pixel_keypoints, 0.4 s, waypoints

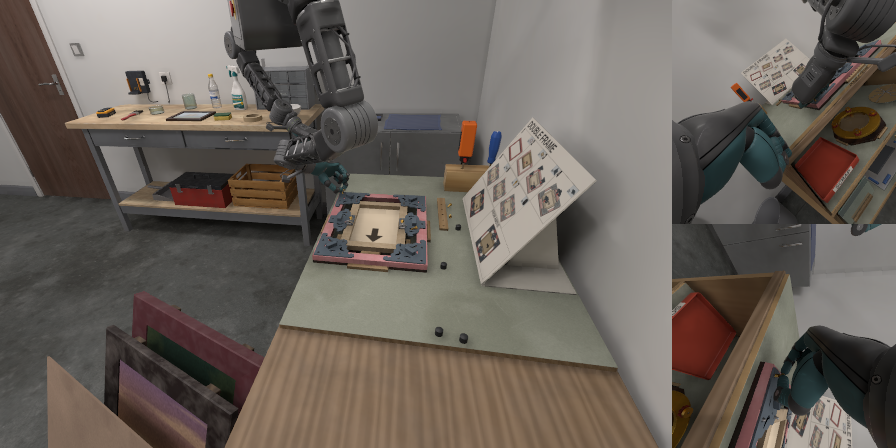R 33 -111 1158, 69 72 -6, 52 -44 73, 0, tips 18 34 107, 19 52 108, 6 44 68, -10 42 60. L -75 -241 1304, 31 89 33, -77 3 64, 0, tips 21 -44 80, 17 -48 125, 6 -44 75, -10 -40 66. Base. Camera 1392, -5 -85 -52

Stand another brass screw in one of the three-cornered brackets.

R484411500t500502499i500497499m500500500r500500500 Lt500499500i500501500m500500501r501500501
